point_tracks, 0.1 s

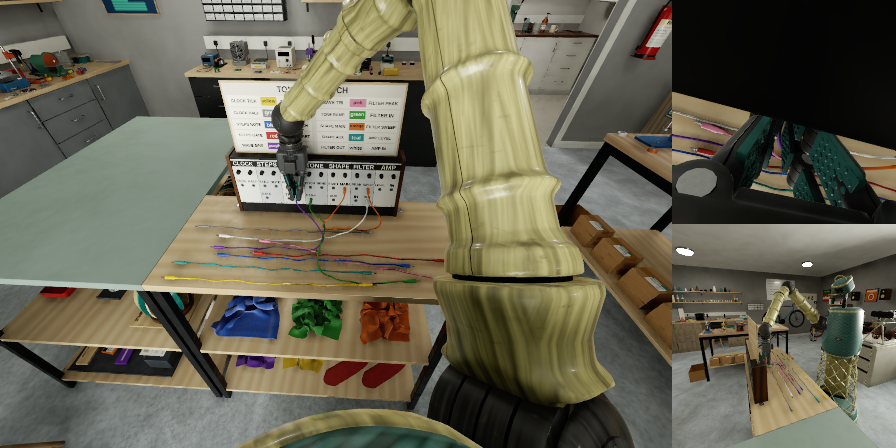R -125 -101 890, 0 76 65, 100 3 -4, 8. Base. Head -37 40. Camera 622, 0 -76 -65
0: (291.5, 156.3, 0.812)
1: (291.0, 190.9, 0.890)
2: (299.8, 191.2, 0.889)
base: (0.000, 0.000, 0.000)
head: (-0.645, 0.705)

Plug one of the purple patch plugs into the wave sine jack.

0: (292.1, 155.4, 0.816)
1: (292.8, 190.0, 0.895)
2: (299.1, 190.2, 0.894)
